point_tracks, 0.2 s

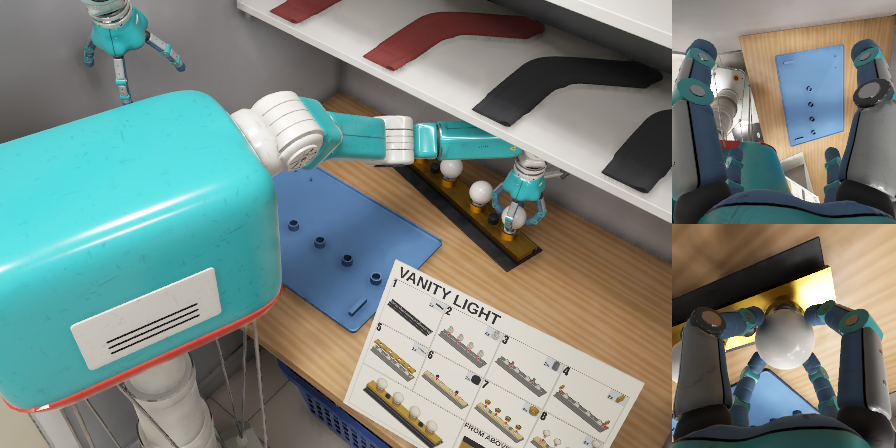R 381 -20 1472, -3 68 73, -51 62 -60, 50, tips 0 -31 122, 32 0 123, 0 32 123, -31 0 123. L -324 -258 1110, -2 36 93, 4 -93 36, 126, tips 0 73 123, 73 0 123, 0 -73 123, -73 0 123. Base. Camera 1157, 2 -68 -73
0: (526.6, 172.4, 1.385)
1: (519.4, 204.0, 1.493)
2: (507.8, 224.0, 1.451)
3: (0.000, -0.031, 0.122)
4: (0.032, 0.000, 0.123)
5: (0.000, 0.032, 0.123)
6: (-0.031, 0.000, 0.123)
10: (112.4, 14.6, 0.998)
11: (139.9, 24.5, 1.136)
12: (126.5, 101.8, 1.084)
13: (0.000, 0.073, 0.123)
14: (0.073, 0.000, 0.123)
15: (0.000, -0.073, 0.123)
16: (-0.073, 0.000, 0.123)
base: (0.000, 0.000, 0.000)

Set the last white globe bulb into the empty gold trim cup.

0: (526.9, 173.1, 1.385)
1: (512.8, 202.8, 1.497)
2: (514.8, 226.7, 1.448)
3: (0.000, -0.032, 0.122)
4: (0.031, 0.000, 0.123)
5: (0.000, 0.032, 0.122)
6: (-0.032, 0.000, 0.123)
10: (112.5, 14.5, 0.998)
11: (140.0, 24.6, 1.136)
12: (126.6, 101.8, 1.083)
